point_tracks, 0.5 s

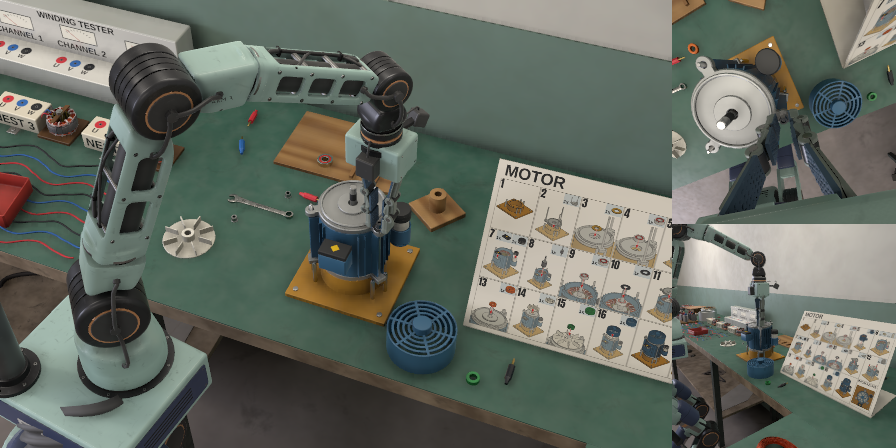R 72 -11 1593, 2 69 73, 85 37 -38, 16. Camera 1358, -2 -69 -73
0: (379.9, 162.5, 1.505)
1: (369.4, 212.2, 1.599)
2: (388.5, 220.4, 1.586)

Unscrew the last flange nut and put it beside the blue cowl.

0: (379.8, 162.5, 1.505)
1: (380.4, 208.4, 1.605)
2: (377.4, 224.3, 1.580)
